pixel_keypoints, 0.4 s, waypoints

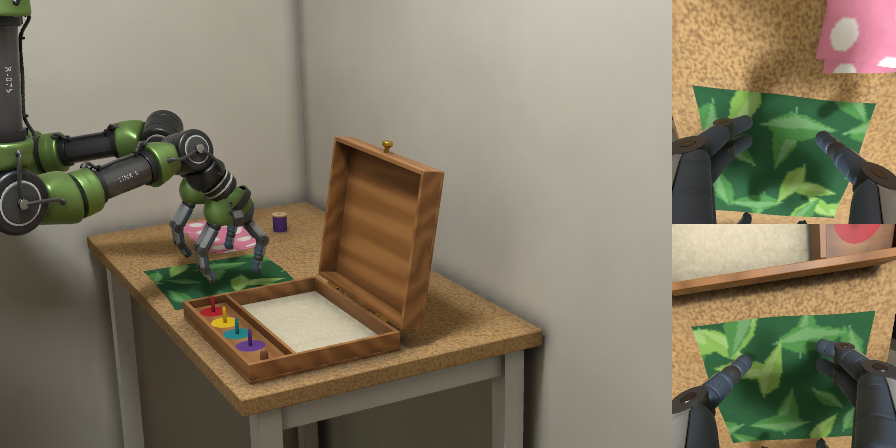R -186 81 1984, 4 96 28, -92 14 -37, 69, tips 0 -44 146, 12 43 147, -12 43 146. L -249 40 2129, 4 96 28, 92 -14 37, 69, tips 0 44 146, 12 -42 146, -12 -43 146. Base. Camera 674, -4 -96 -28

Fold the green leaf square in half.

R393495504422583504372596504t500500500i500500500m500500500 L368464504395547504348559504t500500500i500500500m500500500 B500500500
